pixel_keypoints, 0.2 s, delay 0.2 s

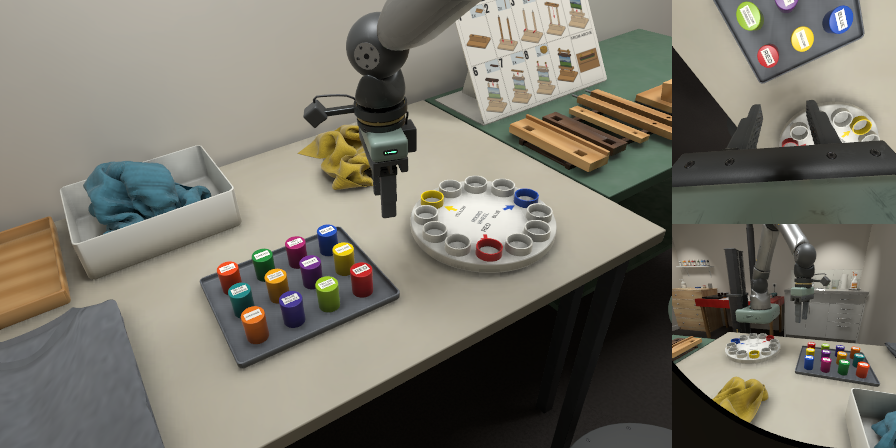R 71 -39 778, 9 80 60, -13 -58 80, 50. Base. Camera 1361, -9 -80 -60

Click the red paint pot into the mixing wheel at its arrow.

R519427527525550526523507524 B500500500
